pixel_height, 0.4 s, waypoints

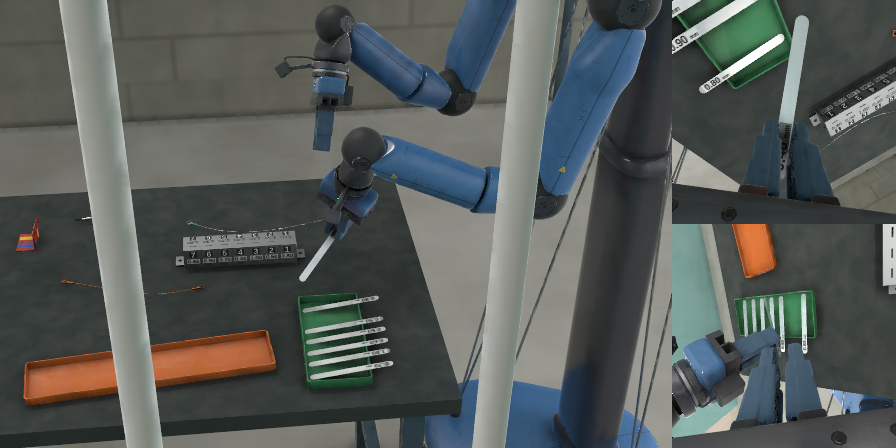R -26 934 1707, -11 87 -49, -16 47 87, 10. L 1 1057 1608, -20 93 31, -81 -34 47, 12. Base. Camera 1242, 0 55 84, 100 0 0

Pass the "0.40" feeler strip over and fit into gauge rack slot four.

R316160291497499491500 L319200234531450469498 B500500500
